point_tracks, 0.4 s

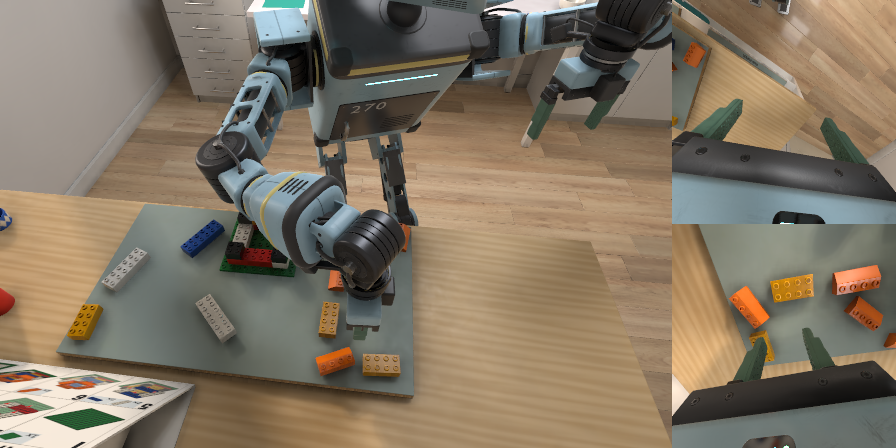R 40 158 623, -1 63 78, 5 -78 63, 51. L 414 -178 665, 0 63 77, 97 -19 15, 110. Base. Camera 683, 0 -63 -77
0: (363.6, 280.4, 0.529)
1: (358.6, 336.4, 0.601)
2: (359.0, 297.4, 0.645)
10: (599.8, 60.6, 0.572)
11: (594.0, 119.8, 0.675)
12: (531.2, 130.6, 0.655)
base: (0.000, 0.000, 0.000)

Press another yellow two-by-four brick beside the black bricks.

0: (389.6, 321.2, 0.519)
1: (382.0, 374.0, 0.589)
2: (380.1, 331.8, 0.634)
10: (599.9, 60.5, 0.572)
11: (593.9, 119.7, 0.675)
12: (531.2, 130.5, 0.655)
